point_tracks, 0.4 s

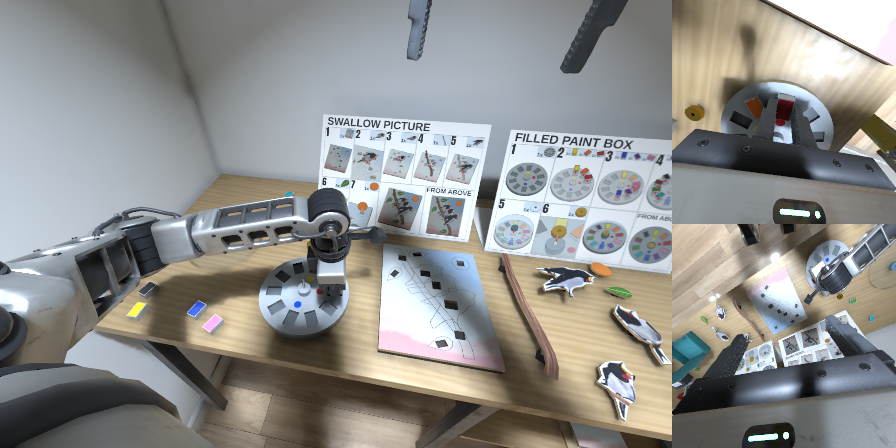R 127 -146 215, 0 74 67, -91 -28 31, 110. L -2 128 548, 5 69 72, -1 72 -69, 21. Base. Head 25 42. Camera 510, 0 -74 -67
0: (581.5, -231.3, 0.134)
1: (584.3, 52.8, 0.194)
2: (410.7, 41.6, 0.235)
10: (330.8, 248.2, 0.462)
11: (334.1, 292.5, 0.534)
12: (334.4, 275.4, 0.562)
base: (0.000, 0.000, 0.000)
head: (0.438, 0.733)

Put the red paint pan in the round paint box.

0: (581.4, -231.6, 0.134)
1: (584.2, 52.7, 0.194)
2: (410.6, 41.5, 0.235)
10: (329.9, 251.4, 0.465)
11: (332.9, 290.9, 0.543)
12: (333.1, 282.5, 0.557)
